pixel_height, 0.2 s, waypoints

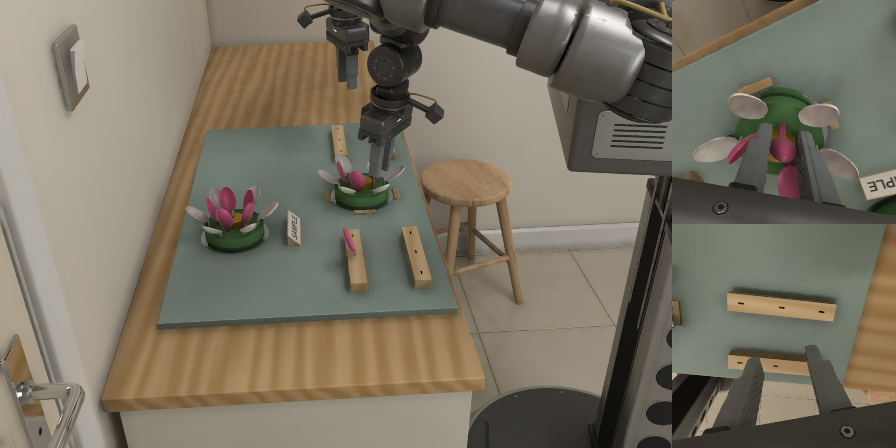R 10 515 1450, 0 100 0, -38 0 93, 38. L 65 594 1194, -11 99 8, -55 1 -84, 23. Base. Camera 679, -1 51 86, 100 3 0

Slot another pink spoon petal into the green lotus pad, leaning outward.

R346078164 L379173069500499500498 B500500500
